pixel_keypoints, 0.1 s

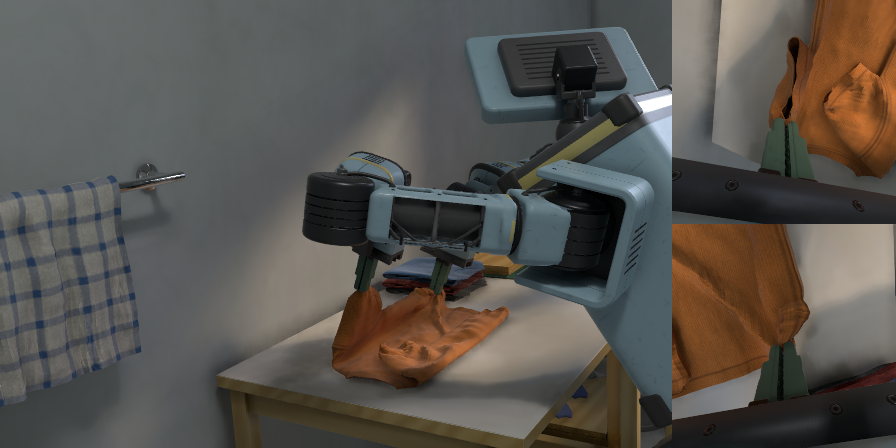R 225 145 1724, -26 93 24, -81 -35 48, 2. L 50 114 1456, -20 89 40, 80 39 -46, 2. Base. Camera 1280, -7 -98 -18

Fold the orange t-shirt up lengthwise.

R614520500603598499593590501 L539504499532592498520583500 B500500500
